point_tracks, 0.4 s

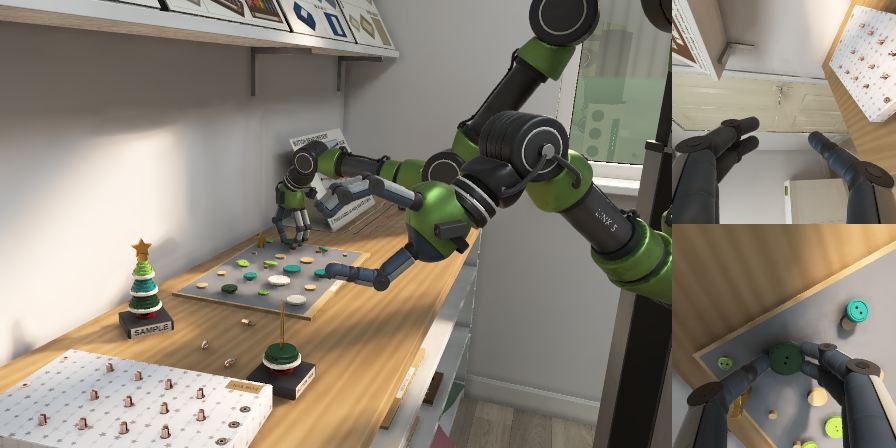R -121 40 1474, -4 96 26, 75 20 -63, 31, tips 0 -23 145, 12 26 147, -12 24 146. L -1 16 596, -96 16 -22, 9 95 29, 53, tips 0 35 145, 12 -35 146, -12 -35 146. Base. Camera 1265, 4 -96 -26
0: (289.8, 193.5, 1.442)
1: (282.4, 236.0, 1.490)
2: (295.9, 240.3, 1.458)
3: (0.000, -0.023, 0.145)
4: (0.012, 0.026, 0.147)
5: (-0.012, 0.024, 0.146)
10: (438.3, 219.8, 0.623)
11: (337.5, 269.6, 0.607)
12: (331.3, 204.7, 0.586)
13: (0.000, 0.035, 0.145)
14: (0.012, -0.035, 0.146)
15: (-0.012, -0.035, 0.146)
base: (0.000, 0.000, 0.000)

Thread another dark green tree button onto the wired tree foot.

0: (288.4, 188.6, 1.355)
1: (282.0, 234.6, 1.397)
2: (293.0, 237.6, 1.376)
3: (0.000, -0.007, 0.139)
4: (0.012, 0.011, 0.142)
5: (-0.012, 0.013, 0.143)
10: (438.3, 219.8, 0.623)
11: (337.6, 269.7, 0.607)
12: (331.4, 204.7, 0.585)
13: (0.000, 0.036, 0.145)
14: (0.012, -0.034, 0.146)
15: (-0.012, -0.034, 0.146)
